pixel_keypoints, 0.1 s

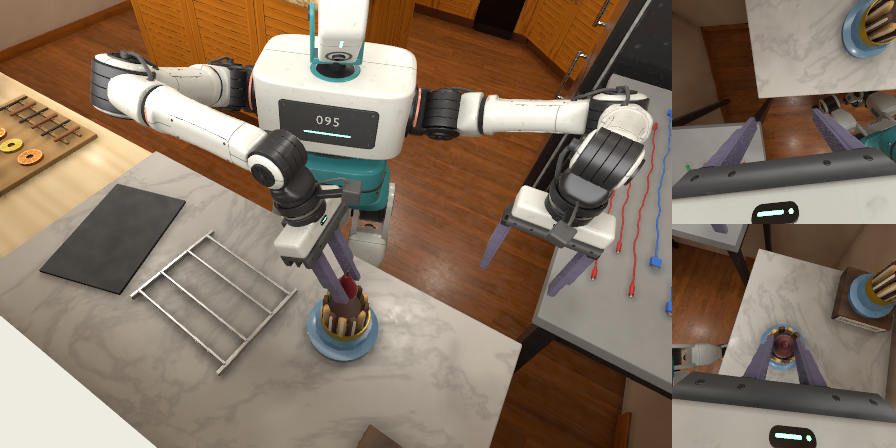R 17 103 667, 36 72 59, -43 69 -58, 38. L 315 85 679, -5 63 77, -89 -38 26, 104. Base. Camera 1618, 5 -63 -77

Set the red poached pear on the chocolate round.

R486522505520577501507614505 L713507499 B500500500
